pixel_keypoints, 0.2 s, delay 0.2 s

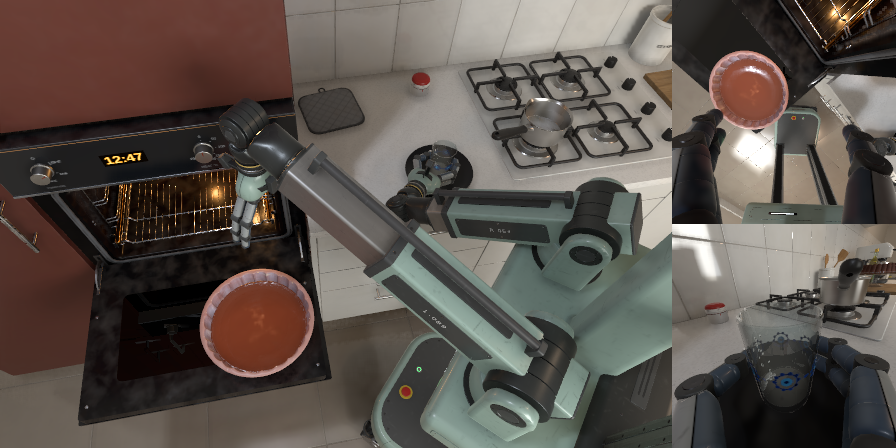R 304 -183 1301, 58 -60 56, 81 48 -32, 57, tips 0 -38 145, 12 36 147, -12 36 147. L -142 -21 908, 0 55 83, 57 -69 45, 126, tips 0 75 145, 12 -74 147, -12 -74 147. Camera 1042, 0 -55 -83

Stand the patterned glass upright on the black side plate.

R585437500588392504620415497t500486500i500515500m500516500 L420426500
